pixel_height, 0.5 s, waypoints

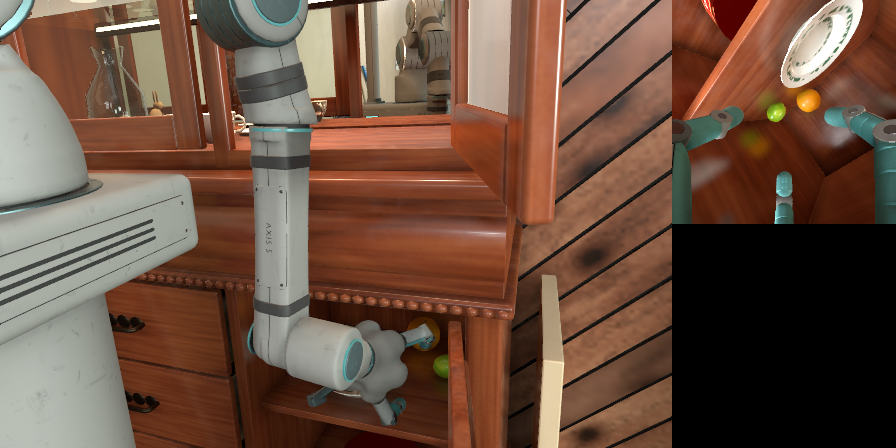R 76 481 770, 38 55 75, 0 -81 59, 109, tips 0 -65 179, 55 33 178, -56 33 178. Camera 603, -2 27 96, 100 6 0

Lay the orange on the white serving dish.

R401356107524496512500t500499500i500500500m500500500
